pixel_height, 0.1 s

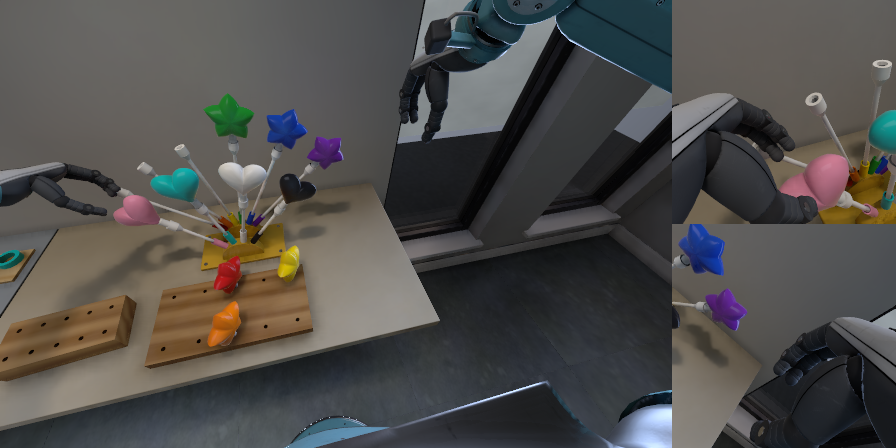R 136 203 405, 0 100 0, -23 -1 97, 49, tips 15 15 124, 24 79 125, 6 79 125. L -472 354 386, 63 77 14, 22 0 -98, 48, tips 15 -15 124, 24 -79 125, 7 -78 125. Base. Head -13 48. Camera 625, 0 74 67, 100 0 0

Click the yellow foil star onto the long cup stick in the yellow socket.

R417124422500500500501t500500500i500499500m500500500 L100195296496489506496t500497500i500502500m500502500
